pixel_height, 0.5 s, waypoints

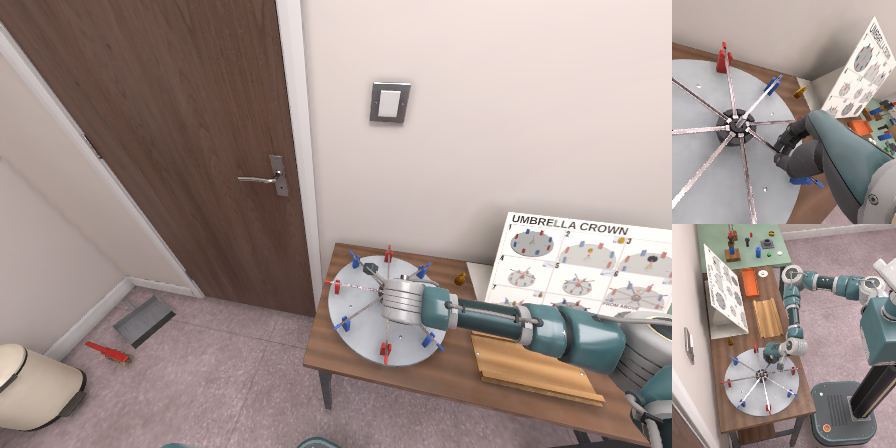R 197 571 285, 1 100 0, 80 -1 60, 0, tips 16 38 124, 23 54 125, 6 53 125, -10 42 56, -22 42 51. Base. Camera 637, 0 67 74, 100 0 0

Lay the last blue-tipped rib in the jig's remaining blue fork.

R410312063500500500501t500499500i500500500m500500500r500500500l501499501 B500500500
